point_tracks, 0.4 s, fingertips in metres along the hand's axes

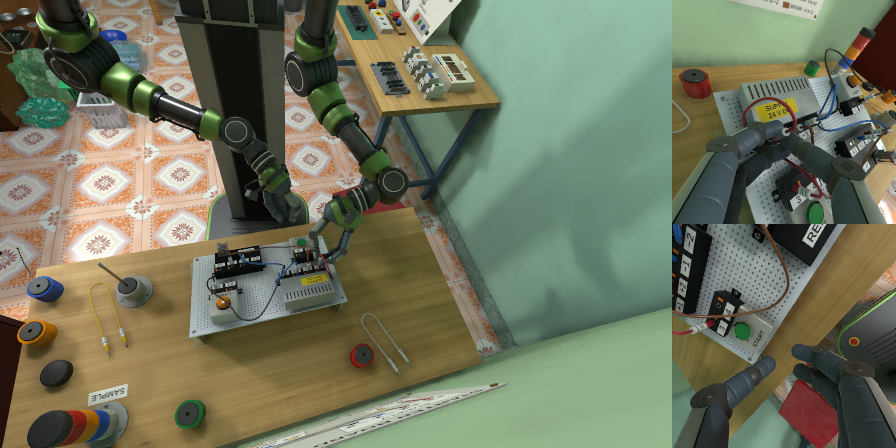R -131 -21 840, 19 77 60, -80 -23 55, 17, tips 0 -17 146, 12 16 146, -12 16 147. L -36 78 735, -46 89 3, -88 -46 -13, 0, tips 0 6 144, 12 -9 147, -12 1 144. Base. Camera 801, 13 -50 -86
0: (272.4, 176.5, 0.768)
1: (291.3, 216.7, 0.830)
2: (281.5, 213.7, 0.850)
3 thumb: (0.000, -0.017, 0.146)
4 index: (0.012, 0.016, 0.146)
5 middle: (-0.012, 0.016, 0.147)
10: (343.4, 210.8, 0.732)
11: (315.9, 254.3, 0.734)
12: (323.5, 258.0, 0.737)
13 thumb: (0.000, 0.006, 0.144)
14 index: (0.012, -0.009, 0.147)
15 middle: (-0.012, 0.001, 0.144)
base: (0.000, 0.000, 0.000)

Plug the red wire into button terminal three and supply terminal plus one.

0: (272.3, 176.5, 0.768)
1: (291.2, 216.6, 0.830)
2: (281.5, 213.7, 0.850)
4 index: (0.012, 0.017, 0.146)
10: (343.4, 212.5, 0.735)
11: (316.1, 255.7, 0.738)
12: (323.7, 259.5, 0.740)
13 thumb: (0.000, -0.008, 0.136)
14 index: (0.012, 0.007, 0.140)
15 middle: (-0.012, 0.008, 0.140)
